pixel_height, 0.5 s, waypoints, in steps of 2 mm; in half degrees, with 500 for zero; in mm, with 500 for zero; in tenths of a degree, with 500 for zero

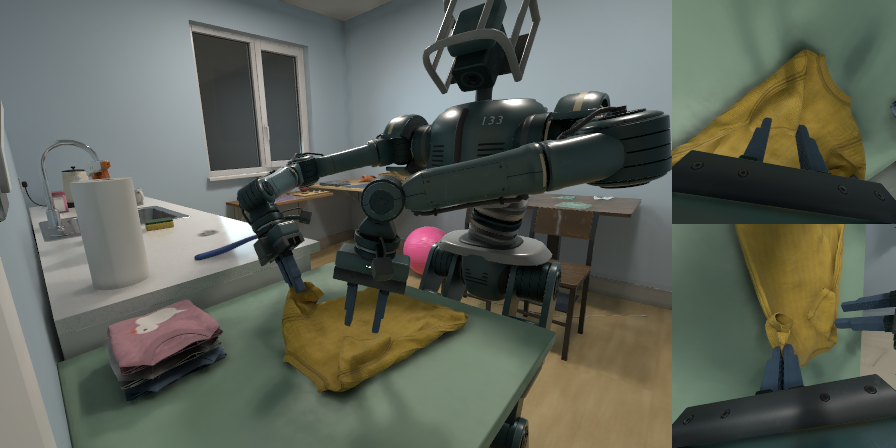R -89 264 599, 39 83 -38, 60 -55 -58, 3. L 31 279 489, -17 98 7, -95 -19 23, 35. Base. Camera 1182, -1 23 97, 100 5 0

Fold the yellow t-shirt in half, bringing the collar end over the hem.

R291286457491494491502 L351321445495488485500 B500500500
